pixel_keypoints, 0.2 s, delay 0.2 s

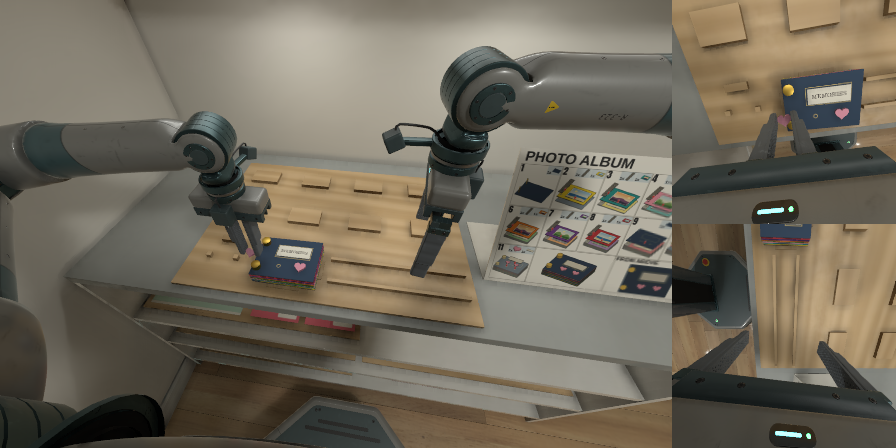R 159 29 462, 0 68 74, 28 -71 65, 128. L -192 55 558, -1 68 74, 99 12 -10, 24. Base. Head 9 47. Camera 525, 0 -68 -73

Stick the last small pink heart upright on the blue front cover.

R604447499581571499586482499 L429488468449546473432543473 B500500500
